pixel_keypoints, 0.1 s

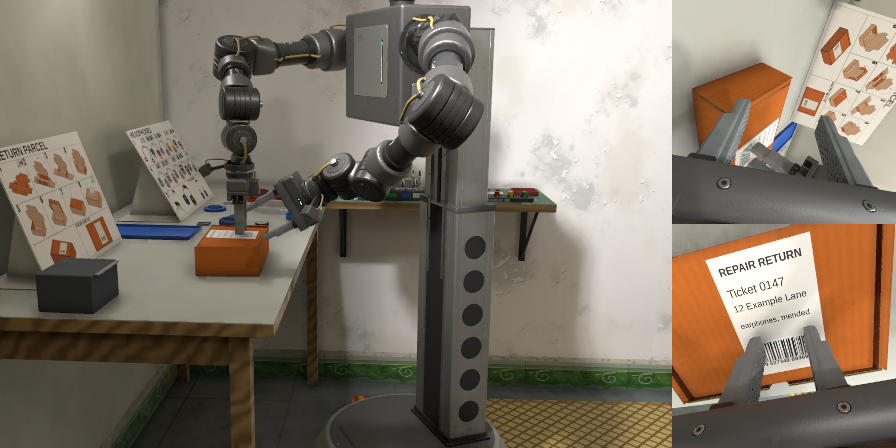R -222 8 1689, 0 98 22, 0 -22 98, 36. L -158 -6 1514, -85 43 31, -50 -85 -19, 60. Base. Camera 459, 0 -98 -22

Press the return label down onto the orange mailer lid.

R405434501404513501407506501 L472457500 B500500500
